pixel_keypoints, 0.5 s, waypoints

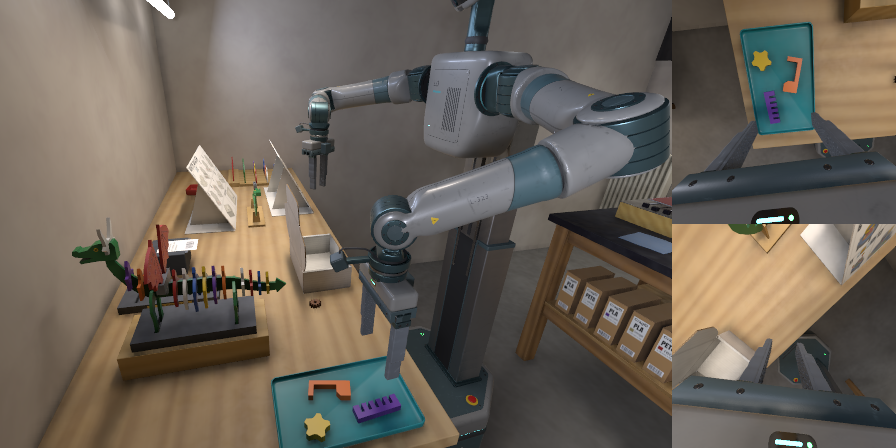R -68 -149 1290, -4 91 40, 62 -29 73, 44. L 80 232 638, -4 91 42, -32 -41 86, 100. Base. Camera 1478, 4 -91 -40

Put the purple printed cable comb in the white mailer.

R482392501 L553624450533671456562747448 B500500500
